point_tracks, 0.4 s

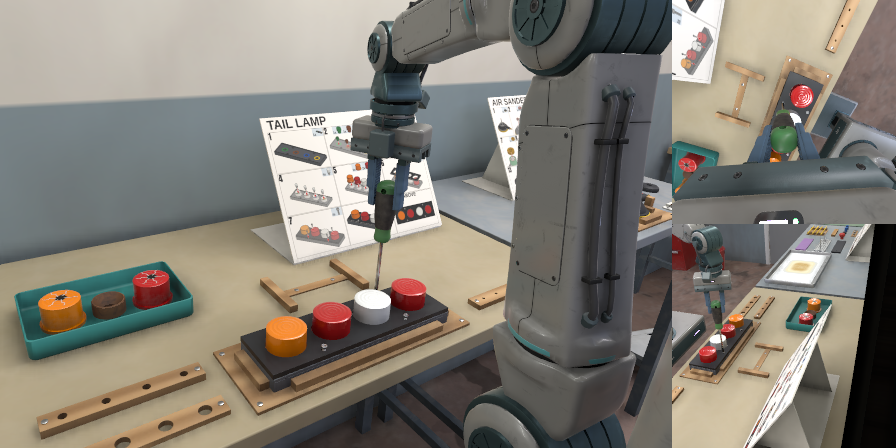R 78 -39 805, -4 92 40, 87 23 -43, 31. Base. Camera 1351, 6 -92 -40
0: (391.5, 121.3, 0.758)
1: (370.1, 194.5, 0.816)
2: (400.1, 201.2, 0.794)
base: (0.000, 0.000, 0.000)

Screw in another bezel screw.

0: (391.7, 125.1, 0.758)
1: (381.9, 196.7, 0.824)
2: (386.9, 206.2, 0.786)
